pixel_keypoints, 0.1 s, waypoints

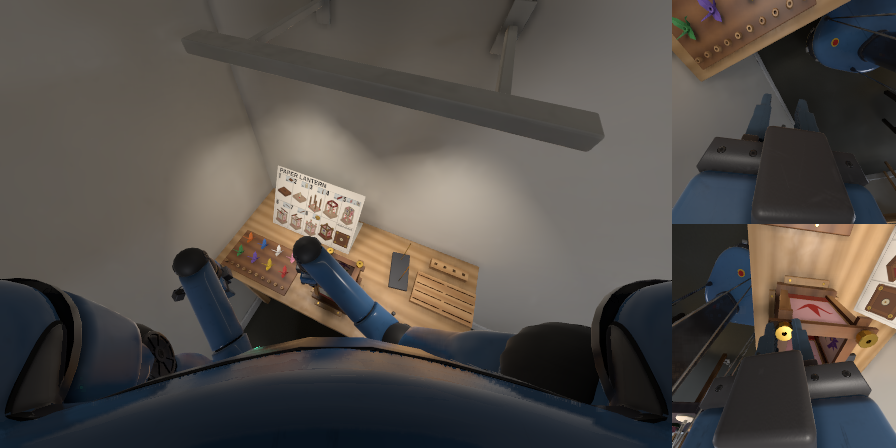R -75 189 773, 0 54 84, 16 -83 53, 23. L -362 215 748, 0 53 85, 50 74 -46, 36. Base. Camera 964, 0 -54 -84

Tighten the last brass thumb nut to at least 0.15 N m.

R474560500475583510480577490 L375577501394605500389584501 B500500500
